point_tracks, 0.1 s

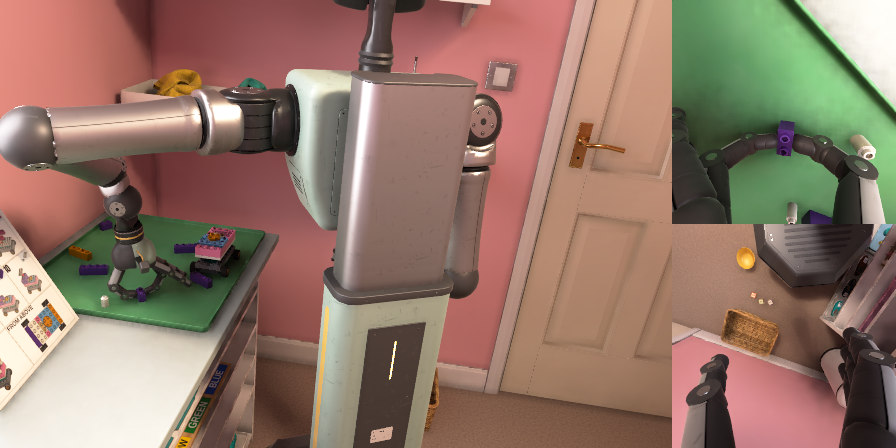R 73 93 1602, -9 92 39, -94 6 -34, 126, tips 0 -75 145, 23 74 147, 0 74 147, -23 74 147. L -441 162 1314, 2 89 45, -87 23 -43, 12, tips 0 17 129, 23 -102 129, 0 -13 131, -23 -103 129. Base. Camera 716, 9 -92 -39
0: (366.2, 216.8, 1.555)
1: (385.5, 254.7, 1.627)
2: (336.8, 258.7, 1.578)
3: (0.000, -0.075, 0.145)
4: (0.023, 0.074, 0.147)
5: (0.000, 0.074, 0.147)
6: (-0.023, 0.074, 0.147)
10: (131.5, 248.2, 1.260)
11: (133.5, 296.2, 1.308)
12: (148.0, 292.1, 1.321)
13: (0.000, 0.017, 0.129)
14: (0.023, -0.102, 0.129)
15: (0.000, -0.013, 0.131)
16: (-0.023, -0.103, 0.129)
base: (0.000, 0.000, 0.000)

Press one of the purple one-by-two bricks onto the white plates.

0: (366.2, 216.8, 1.555)
1: (385.5, 254.7, 1.627)
2: (336.7, 258.7, 1.577)
10: (131.9, 245.4, 1.259)
11: (136.6, 292.7, 1.309)
12: (145.6, 290.2, 1.318)
13: (0.000, 0.005, 0.121)
14: (0.023, -0.097, 0.134)
15: (0.000, 0.008, 0.116)
16: (-0.023, -0.097, 0.134)
